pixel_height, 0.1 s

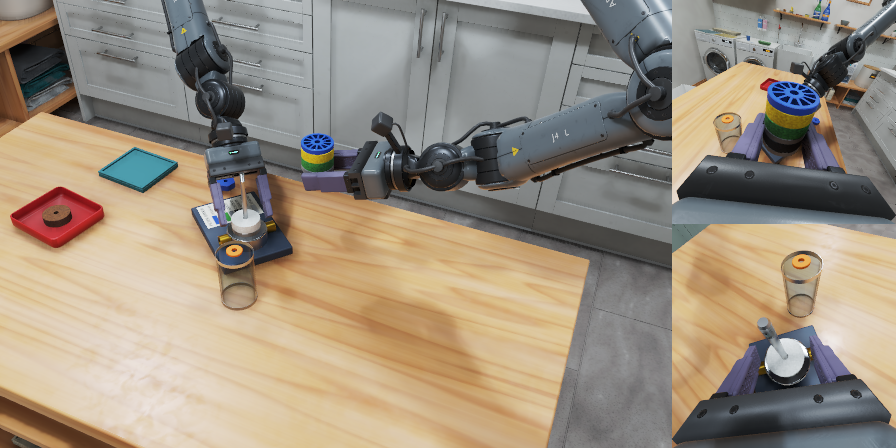R -151 732 936, 23 70 -67, -94 0 -33, 70. L -23 610 894, -92 26 31, 32 0 95, 51. Base. Camera 809, 1 63 78, 100 -1 0

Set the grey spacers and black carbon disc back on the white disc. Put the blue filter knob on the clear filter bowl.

R244212078500500500500 L315170199500500500494 B500500500
